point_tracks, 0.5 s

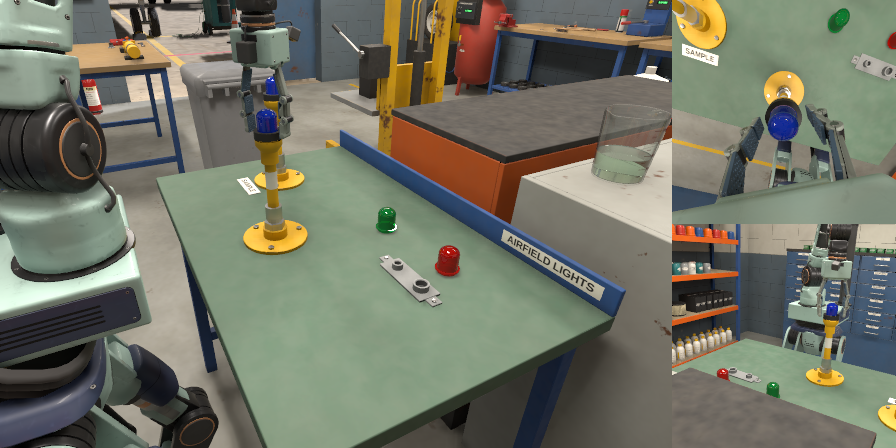R -142 -203 901, 1 87 50, 87 24 -43, 76. Base. Camera 1335, 0 -87 -49
0: (260.6, 62.7, 0.840)
1: (247.7, 120.7, 0.921)
2: (285.0, 127.4, 0.880)
base: (0.000, 0.000, 0.000)

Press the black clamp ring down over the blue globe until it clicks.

0: (259.9, 47.8, 0.828)
1: (241.8, 107.1, 0.913)
2: (289.3, 115.2, 0.862)
